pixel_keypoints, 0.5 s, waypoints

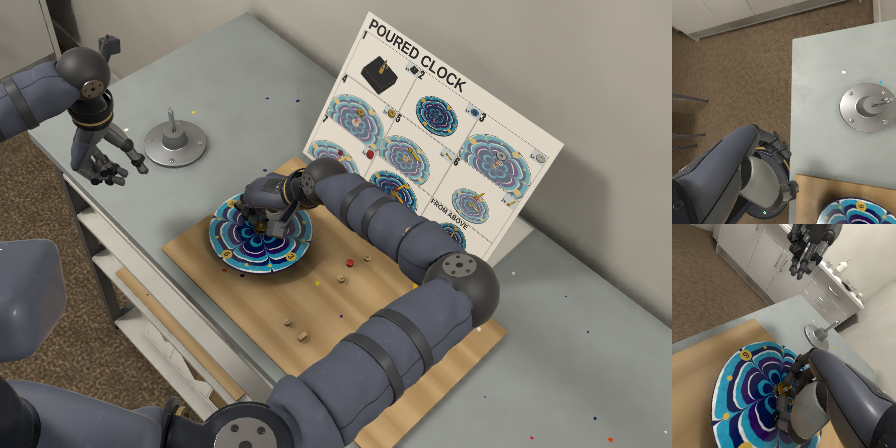R -128 8 1322, -9 58 81, -84 -48 25, 7, tips 18 31 106, 18 62 108, 7 45 63, -10 42 57, -22 41 51. L -337 -86 1239, 52 57 64, 84 -22 -49, 32, tips 15 -23 124, 24 -70 125, 6 -70 125, -10 -41 66, -22 -39 60. Base. Camera 1112, 6 -59 -80

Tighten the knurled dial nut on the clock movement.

R426445499428513499424501501t500503499i501494498m500500500r500501499l501499500 L241348500305414501284425499t500500500i500500500m500500500r500500499l501500499
